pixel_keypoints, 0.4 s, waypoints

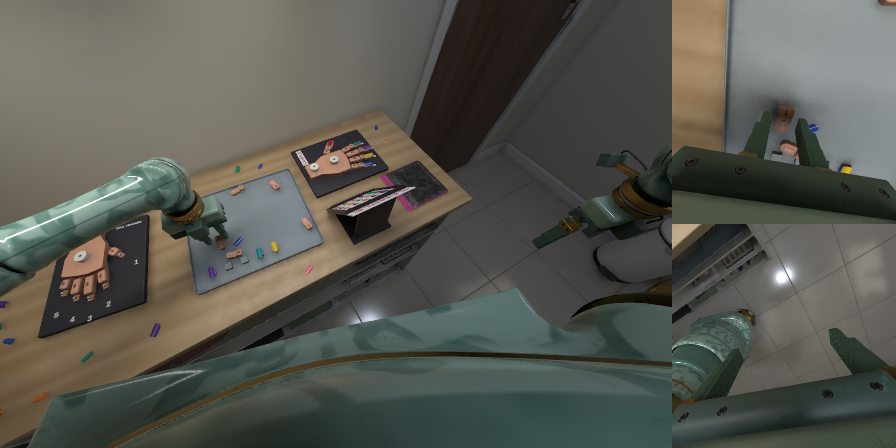R 477 26 463, 0 49 87, 98 -18 10, 110. L -305 33 567, -1 49 87, 91 -36 21, 31. Base. Camera 548, 0 -49 -87

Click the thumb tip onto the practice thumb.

R794468500 L358485534393516528372526528 B500500500
